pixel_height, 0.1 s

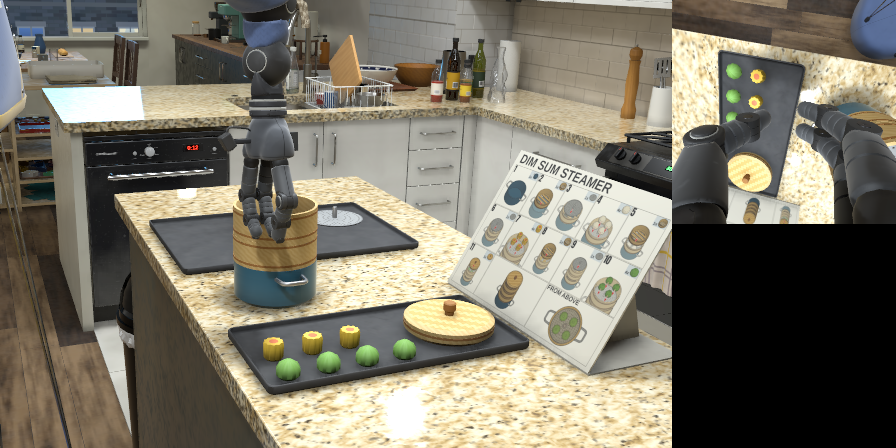R -94 392 1261, 4 99 -14, -49 14 86, 31, tips 0 -28 177, 15 25 178, -15 26 178. Base. Camera 583, 1 29 96, 100 -3 0

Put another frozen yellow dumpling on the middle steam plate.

R270248167508514491500t500500500i500499500m500500500 B500500500
